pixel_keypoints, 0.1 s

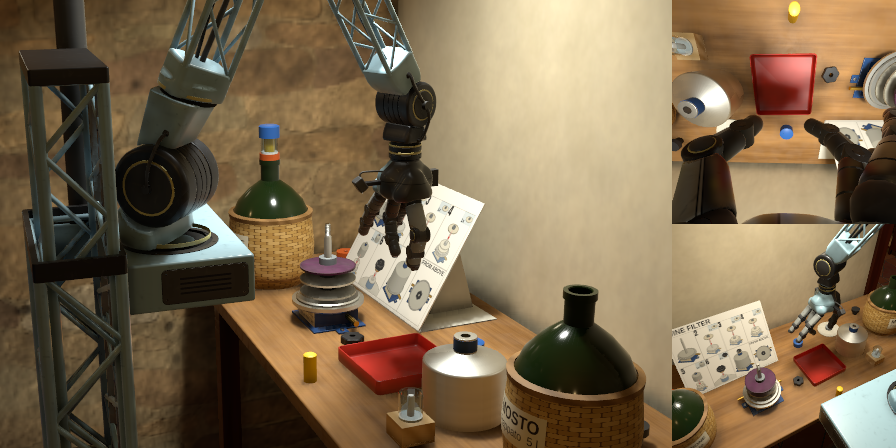R 126 51 1814, 1 96 27, -35 -25 90, 56, tips 0 -41 176, 30 124 157, 0 38 178, -30 125 157. Camera 774, 0 -96 -27

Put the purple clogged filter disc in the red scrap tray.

R551428526558529525542511527t500500500i500500500m500500500r500500501
